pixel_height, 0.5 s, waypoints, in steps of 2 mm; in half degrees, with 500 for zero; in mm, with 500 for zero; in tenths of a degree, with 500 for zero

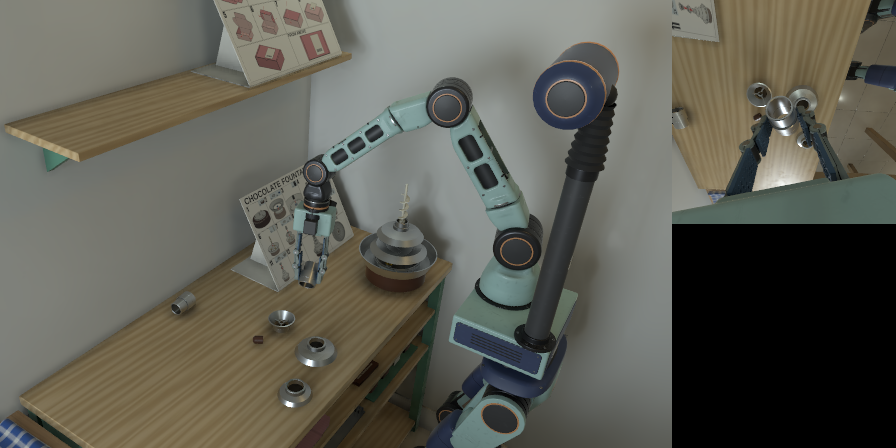R -13 916 1336, -5 99 -12, 98 2 -22, 45. Base. Camera 1897, 3 50 87, 100 -6 0

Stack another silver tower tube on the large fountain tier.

R354219536547523483489 B500500500
